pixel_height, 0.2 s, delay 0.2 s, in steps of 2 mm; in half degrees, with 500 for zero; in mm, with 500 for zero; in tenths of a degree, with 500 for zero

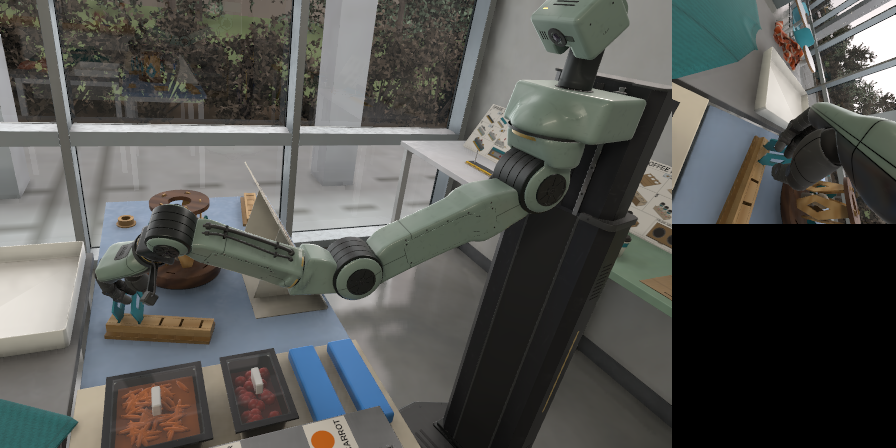R -339 570 746, 5 89 45, -99 -1 14, 19, tips 19 37 149, 31 76 150, 8 75 150, -13 49 80. Base. Camera 1486, 5 44 90, 99 -11 0

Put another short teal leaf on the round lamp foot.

R123293457542479499500t500500500i500500499r500500500 B500500500
